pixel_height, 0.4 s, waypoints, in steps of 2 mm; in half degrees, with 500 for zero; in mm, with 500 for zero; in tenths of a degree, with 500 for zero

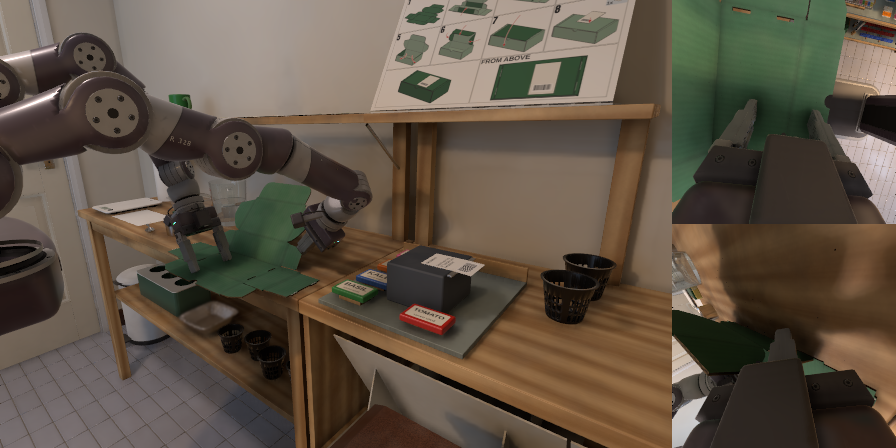R -90 299 850, -55 71 45, 55 71 -45, 0. L -302 315 837, 33 91 -26, -65 2 -76, 74. Base. Camera 1134, -1 27 96, 100 3 0

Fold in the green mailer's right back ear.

R297256415 L210264405498500501501 B500500500
